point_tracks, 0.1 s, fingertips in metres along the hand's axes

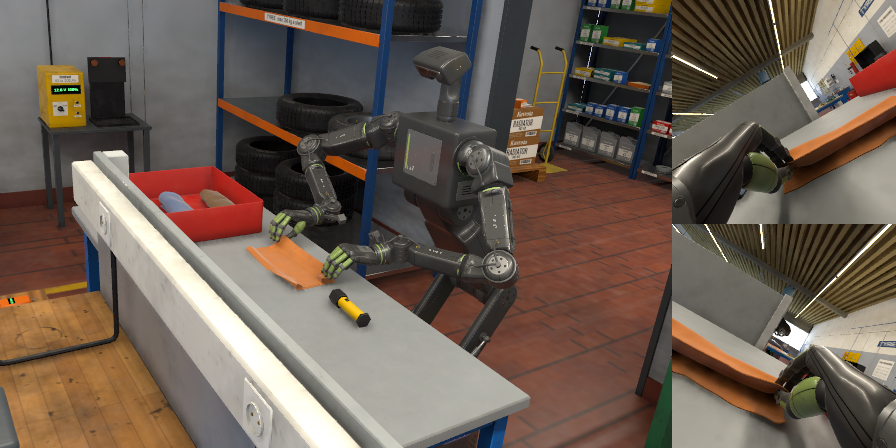R -175 50 2062, -56 78 -27, -53 -59 -62, 0, tips 15 41 123, 21 57 125, 4 56 124, -12 57 122, -28 58 109. L -22 136 1870, -75 67 2, 53 58 62, 0, tips 15 -41 124, 21 -55 126, 4 -54 125, -12 -53 122, -28 -56 109. Base. Camera 1670, 8 -93 -36
0: (300.7, 208.9, 2.095)
1: (280.5, 240.8, 2.069)
2: (276.7, 237.1, 2.056)
3 thumb: (0.015, 0.041, 0.123)
4 index: (0.021, 0.057, 0.125)
5 middle: (0.004, 0.056, 0.124)
6 ring: (-0.012, 0.057, 0.122)
7 little: (-0.028, 0.058, 0.109)
10: (358.9, 243.0, 1.868)
11: (329.0, 273.2, 1.876)
12: (325.2, 269.4, 1.864)
13 thumb: (0.015, -0.041, 0.124)
14 index: (0.021, -0.055, 0.126)
15 middle: (0.004, -0.054, 0.125)
16 ring: (-0.012, -0.053, 0.122)
17 little: (-0.028, -0.056, 0.109)
base: (0.000, 0.000, 0.000)

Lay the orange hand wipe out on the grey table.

0: (300.2, 208.5, 2.093)
1: (281.4, 241.9, 2.072)
2: (274.7, 235.2, 2.050)
3 thumb: (0.015, 0.031, 0.124)
4 index: (0.021, 0.062, 0.125)
5 middle: (0.004, 0.062, 0.125)
6 ring: (-0.012, 0.062, 0.122)
7 little: (-0.028, 0.064, 0.109)
10: (358.5, 242.6, 1.866)
11: (330.0, 274.2, 1.879)
12: (323.3, 267.6, 1.858)
13 thumb: (0.015, -0.031, 0.124)
14 index: (0.021, -0.062, 0.124)
15 middle: (0.004, -0.062, 0.125)
16 ring: (-0.012, -0.060, 0.121)
17 little: (-0.028, -0.062, 0.109)
